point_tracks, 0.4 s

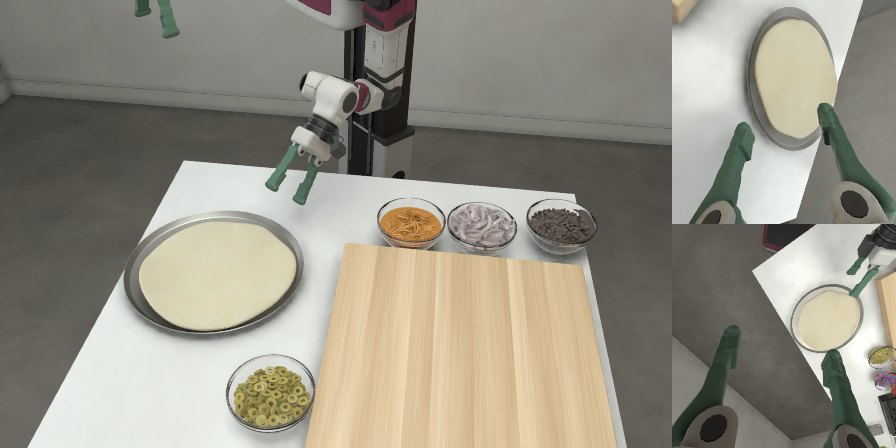R -322 -366 1235, 0 77 64, 60 51 -61, 100. L -96 -67 1369, -48 88 3, -51 -25 -82, 80. Camera 1850, 0 -77 -64
0: (143.5, -49.8, 1.158)
1: (140.7, 7.8, 1.272)
2: (170.3, 30.1, 1.198)
10: (315.7, 136.0, 1.365)
11: (271.9, 181.7, 1.328)
12: (300.4, 196.4, 1.410)

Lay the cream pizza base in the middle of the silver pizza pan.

done
